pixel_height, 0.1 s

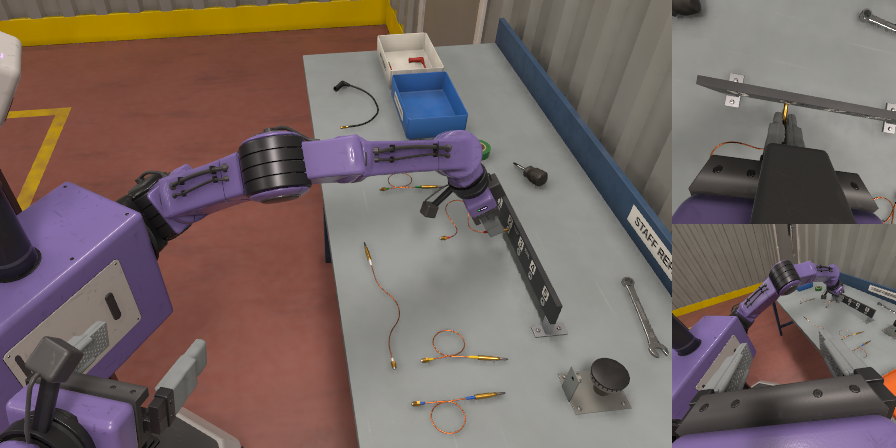R -188 458 314, 22 35 91, 97 -2 -23, 94. L 294 762 798, 48 87 6, 11 0 -99, 7. Camera 819, -1 69 73, 100 1 0

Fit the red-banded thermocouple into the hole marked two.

R144348362 L497225059500500499493
